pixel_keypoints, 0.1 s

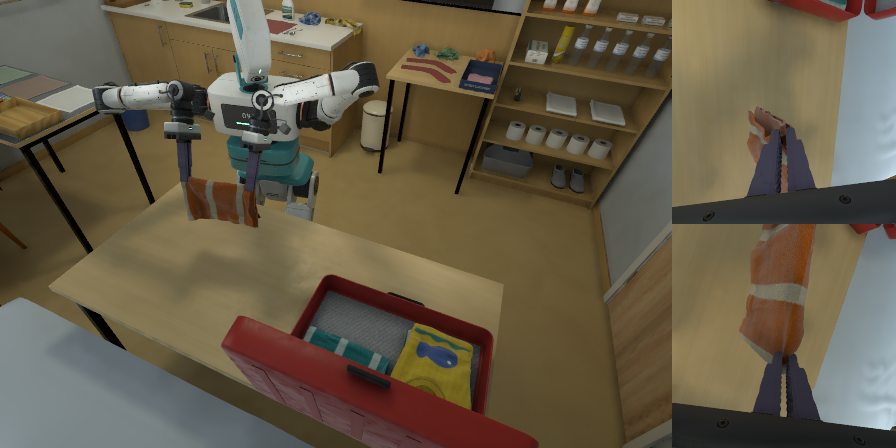R -474 -146 1154, -4 98 22, -15 21 -97, 7. L -264 -113 1127, -21 95 25, -16 22 -96, 7. Base. Camera 968, 3 -73 -69

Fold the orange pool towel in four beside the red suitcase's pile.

R348372500351429496349430504 L420386500413445504416443496 B500500555
